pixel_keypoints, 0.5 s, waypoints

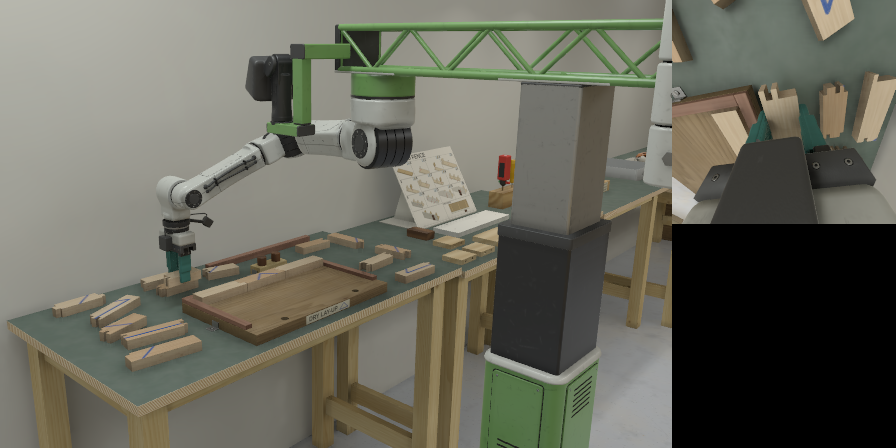R -411 134 1773, -1 96 26, -73 -18 65, 41. Base. Camera 677, 1 -97 -26

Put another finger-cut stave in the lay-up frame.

R410487540417554541405547537 B500500500
